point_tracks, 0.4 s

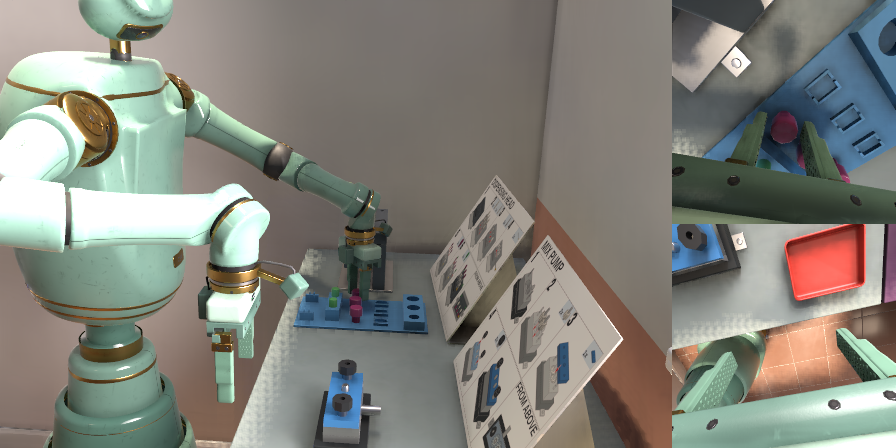R -134 195 917, -2 96 28, -8 28 -96, 110. L 50 154 1557, -2 96 28, 50 25 -83, 38. Base. Camera 1404, 2 -96 -28
0: (233.5, 285.1, 0.883)
1: (245.5, 346.7, 0.979)
2: (223.8, 393.8, 0.855)
10: (358.7, 240.5, 1.523)
11: (364.0, 295.1, 1.533)
12: (350.5, 286.5, 1.581)
base: (0.000, 0.000, 0.000)

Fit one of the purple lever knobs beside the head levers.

0: (233.4, 285.0, 0.883)
1: (245.5, 346.6, 0.979)
2: (223.8, 393.7, 0.855)
10: (358.2, 240.7, 1.522)
11: (359.4, 292.3, 1.549)
12: (354.7, 289.3, 1.565)
